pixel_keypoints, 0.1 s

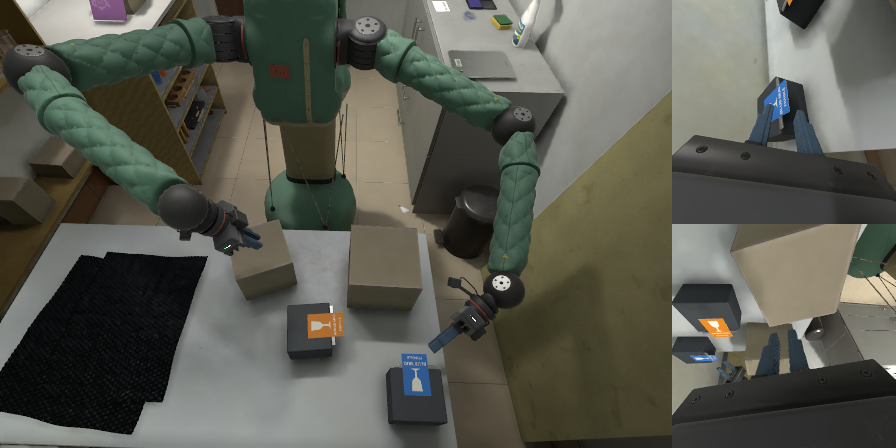R -194 41 802, 46 35 82, -35 -77 53, 13. L 234 289 789, -76 65 5, 24 22 94, 30. Base. Camera 1657, 1 -57 -82

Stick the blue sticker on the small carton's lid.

R382498500 L629641503 B500500500
